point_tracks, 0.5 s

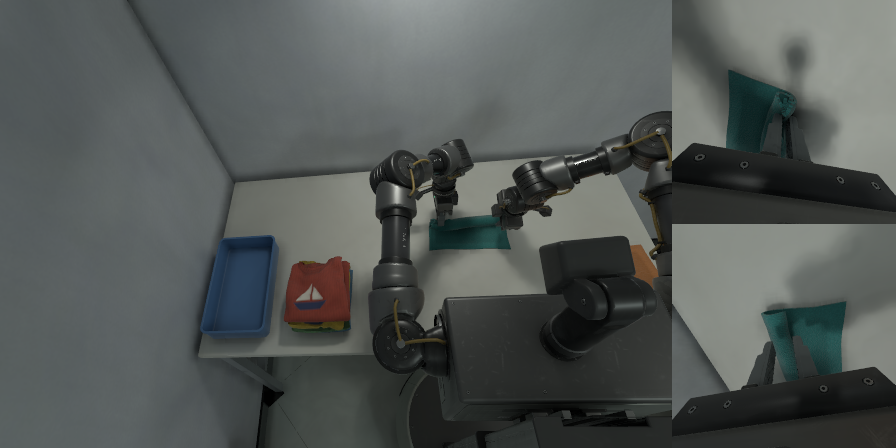R 509 -18 1145, 12 24 96, 2 97 -24, 26. L 346 -11 1216, 13 72 68, 7 -69 72, 8. Base. Camera 1074, -14 -55 -83
0: (511.4, 206.4, 1.029)
1: (497.3, 210.2, 1.151)
2: (499.2, 224.4, 1.139)
10: (442.0, 191.5, 1.134)
11: (439.0, 216.9, 1.226)
12: (440.1, 222.6, 1.206)
base: (0.000, 0.000, 0.000)

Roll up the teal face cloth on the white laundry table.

0: (506.1, 187.8, 1.058)
1: (495.0, 205.1, 1.171)
2: (498.2, 217.9, 1.144)
10: (442.0, 191.6, 1.134)
11: (438.9, 217.0, 1.226)
12: (440.0, 222.7, 1.206)
